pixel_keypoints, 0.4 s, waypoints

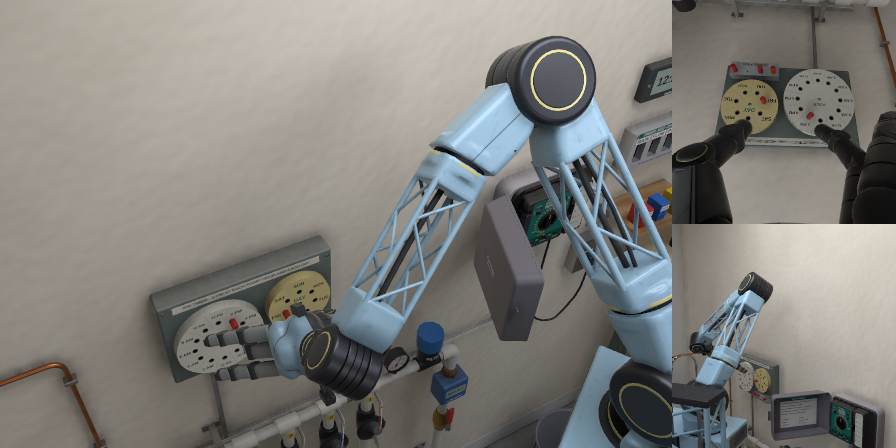R -93 185 1172, -37 -1 93, -89 30 -35, 85, tips 0 -56 176, 30 122 159, 0 53 178, -30 122 159. Base. Camera 2216, 0 -74 -67

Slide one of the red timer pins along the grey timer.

R465688506465648502416674506t500508500i500503497m500492500r500503497 B500500500
